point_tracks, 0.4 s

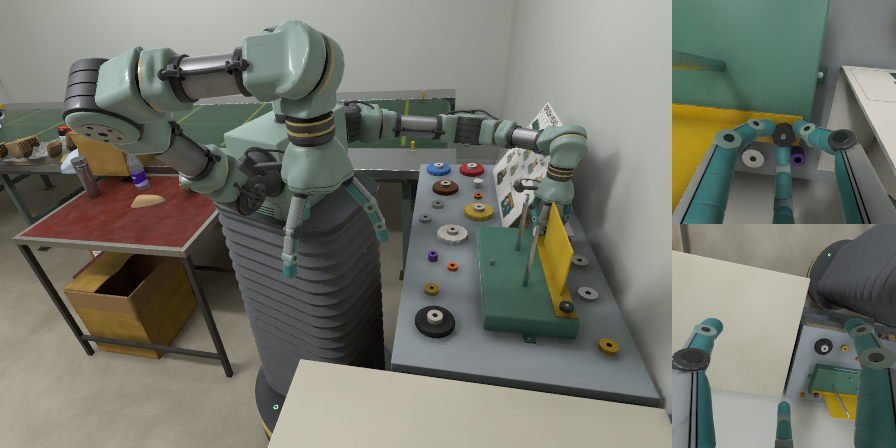R -15 17 590, 10 83 54, 55 -50 67, 142, tips 0 -82 147, 71 41 147, -71 41 147. L 566 10 1108, 0 86 51, -36 -47 81, 25, tips 0 20 148, 18 -10 148, -18 -11 148. Base. Camera 736, -10 -84 -54
0: (314.3, 158.4, 0.525)
1: (290.0, 266.6, 0.535)
2: (353.6, 208.0, 0.644)
3: (0.000, -0.082, 0.147)
4: (0.071, 0.041, 0.147)
5: (-0.071, 0.041, 0.147)
10: (554.5, 186.5, 1.048)
11: (536.4, 222.7, 1.126)
12: (549.1, 230.5, 1.090)
13: (0.000, 0.020, 0.148)
14: (0.018, -0.010, 0.148)
15: (-0.018, -0.011, 0.148)
base: (0.000, 0.000, 0.000)

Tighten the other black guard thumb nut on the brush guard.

0: (314.9, 158.8, 0.525)
1: (290.5, 267.0, 0.535)
2: (354.1, 208.4, 0.644)
10: (554.1, 187.0, 1.048)
11: (540.9, 224.7, 1.119)
12: (543.9, 229.5, 1.097)
13: (0.000, 0.007, 0.139)
14: (0.001, -0.001, 0.136)
15: (0.000, 0.001, 0.136)
